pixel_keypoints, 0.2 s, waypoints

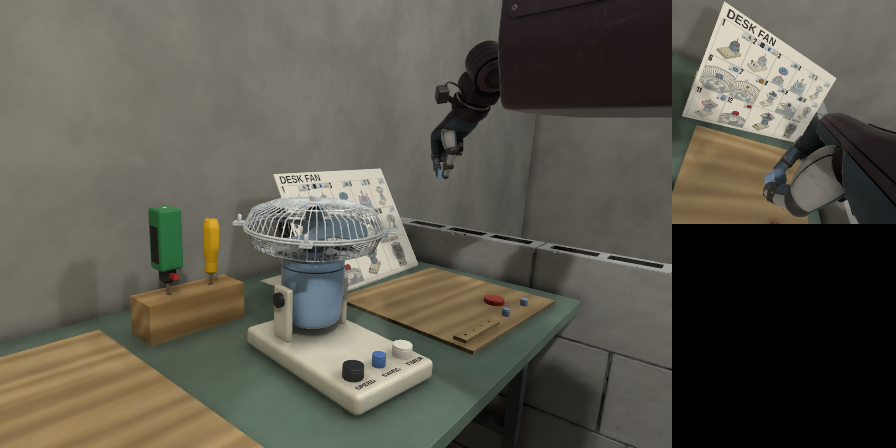R 197 -97 850, -4 98 20, -29 -20 94, 4, tips 13 27 104, 13 49 105, 6 38 52, -8 35 47, -18 35 43. Base. Camera 363, 4 -98 -20

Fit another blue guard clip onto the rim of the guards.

R591282472587385476583384470t501512496i502489496m500500500r499501499l500500500 B500500500
